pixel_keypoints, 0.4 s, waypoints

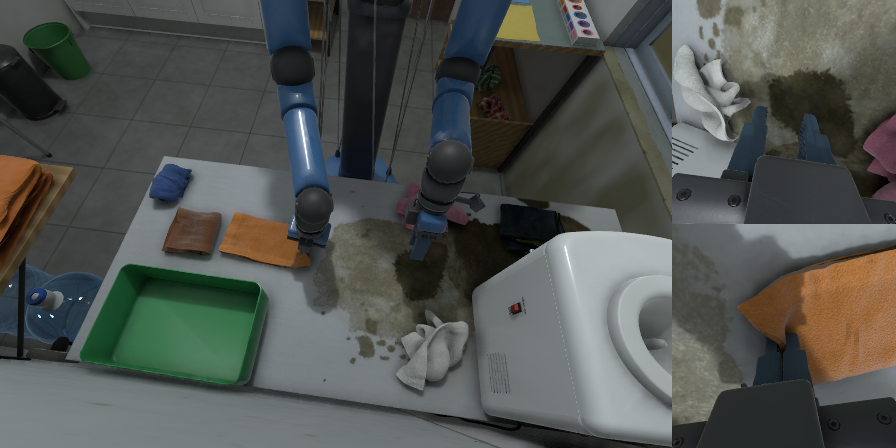R -79 59 826, -16 43 89, -97 -25 -5, 6. L 182 53 695, -8 73 68, 13 -67 73, 32. Base. Camera 1540, 2 -46 -89

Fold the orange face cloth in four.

R464492465468524469461522470 L595473500 B500500500
